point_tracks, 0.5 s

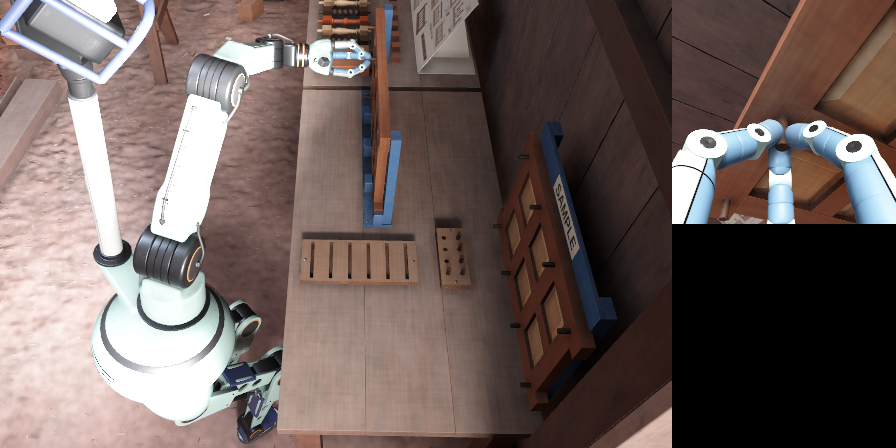R 77 -433 1544, 99 3 10, -10 58 81, 4, tips 0 -10 146, 5 6 145, -12 3 146. Base. Camera 1289, 0 -59 -81
0: (318.7, 55.4, 1.532)
1: (365.0, 54.3, 1.534)
2: (363.8, 61.6, 1.553)
3: (0.000, -0.010, 0.146)
4: (0.005, 0.006, 0.145)
5: (-0.012, 0.003, 0.146)
base: (0.000, 0.000, 0.000)

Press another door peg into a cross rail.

0: (320.9, 55.3, 1.531)
1: (367.1, 54.8, 1.535)
2: (366.0, 61.0, 1.552)
3: (-0.001, 0.002, 0.140)
4: (-0.005, -0.004, 0.137)
5: (0.006, -0.004, 0.135)
